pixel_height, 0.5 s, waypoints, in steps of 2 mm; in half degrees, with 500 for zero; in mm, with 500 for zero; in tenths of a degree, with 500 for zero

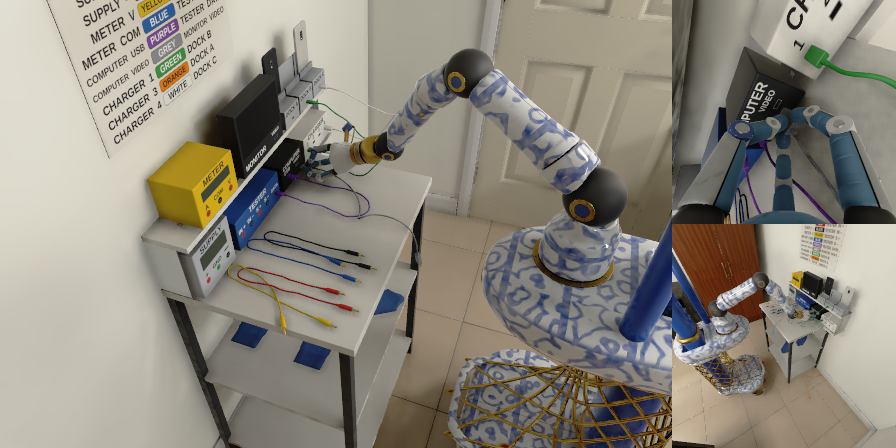R -110 886 1220, -84 44 32, 40 90 -16, 8, tips 0 -3 145, 16 8 146, -14 7 145. Base. Camera 1749, -3 67 74, 100 4 0

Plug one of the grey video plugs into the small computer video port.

R305162432502501505492t500511494i476491486m524491485
